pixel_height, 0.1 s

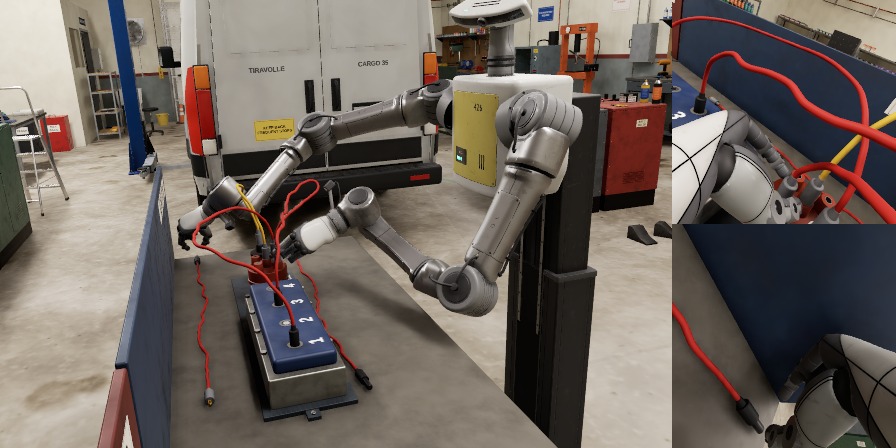R -454 542 1615, -14 82 56, -97 0 -26, 18, tips 15 27 134, 16 74 136, 6 47 80, -11 43 71. L -164 462 1302, -76 55 35, 42 0 91, 13, tips 15 -30 134, 16 -71 135, 7 -48 70, -11 -45 63. Base. Camera 604, -1 29 96, 100 5 0

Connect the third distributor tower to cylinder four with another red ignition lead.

R194245062500500500501t500500500i500500500m500500500r500500500 L278250143500500500501t499501501i500499500m500501504r500502507 B500500500
